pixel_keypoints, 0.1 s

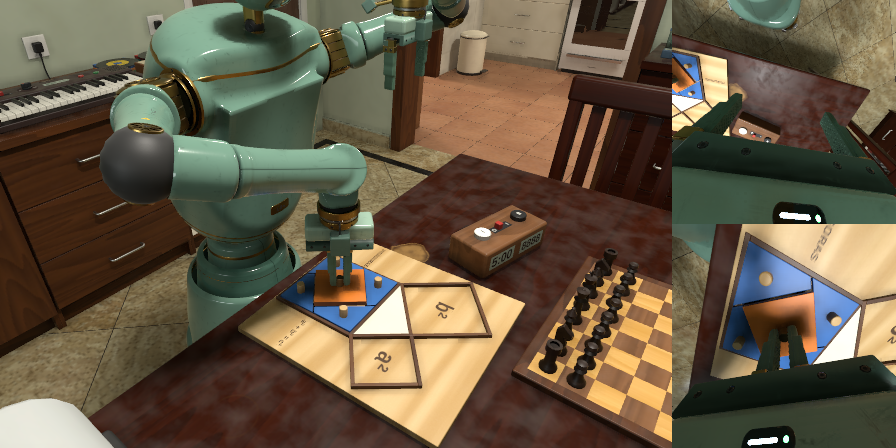R 7 94 858, 2 84 54, 100 -3 2, 12. L 144 -307 1013, 1 84 54, 61 -43 66, 110. Base. Camera 592, -1 -84 -54

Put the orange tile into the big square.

R502494503497580503508579503 L572187500 B500500500
